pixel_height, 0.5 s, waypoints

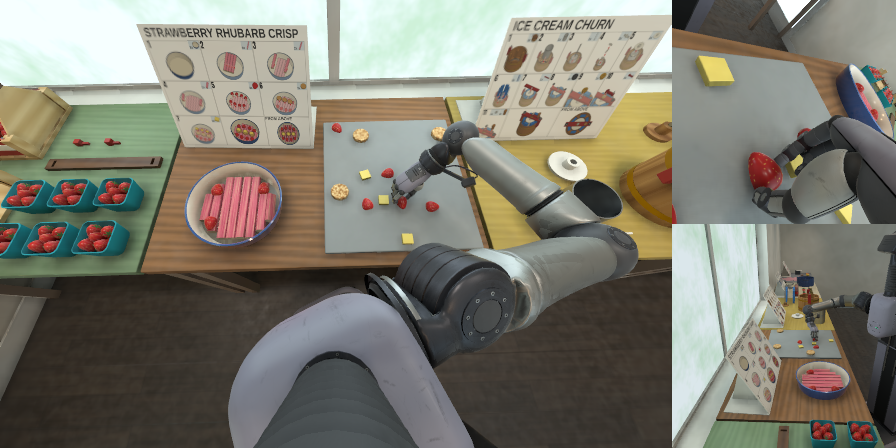R 182 548 308, 0 100 0, -92 0 -40, 15, tips 13 20 104, 13 57 105, 6 37 59, -8 34 52. Base. Head -26 67. Camera 579, 0 92 39, 100 0 0

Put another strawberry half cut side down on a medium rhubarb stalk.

R382199076500502500486t501508498i501493498m500500499r500501498 B500500500 E500499
